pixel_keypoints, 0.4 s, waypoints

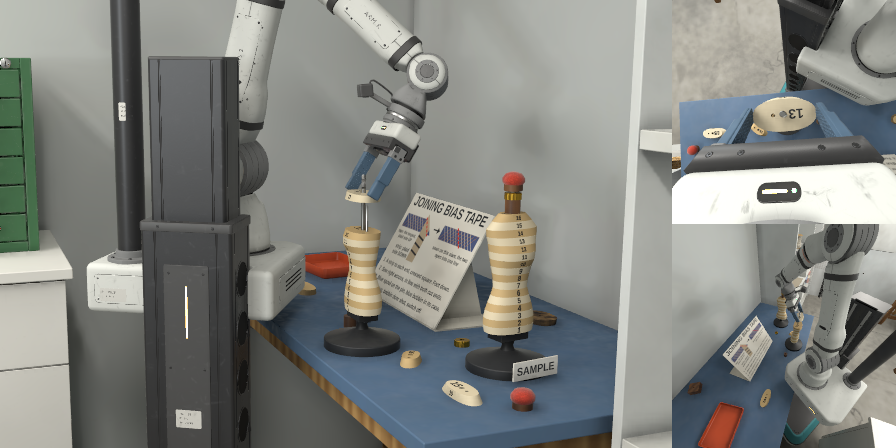R 49 -62 1661, -50 87 -5, -36 -16 92, 89. Base. Camera 495, 1 -99 -17

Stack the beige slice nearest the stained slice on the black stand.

R561394504538490507516478501 B500500500
